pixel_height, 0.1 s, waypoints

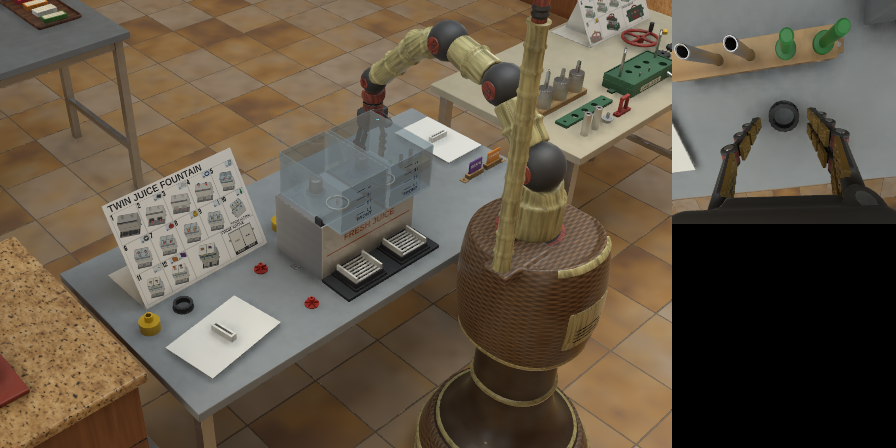R 128 1566 2423, 0 100 0, -80 0 -59, 74. Base. Camera 1616, 1 61 79, 100 -1 0

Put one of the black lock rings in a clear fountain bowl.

R369161024501501500500 B500500500
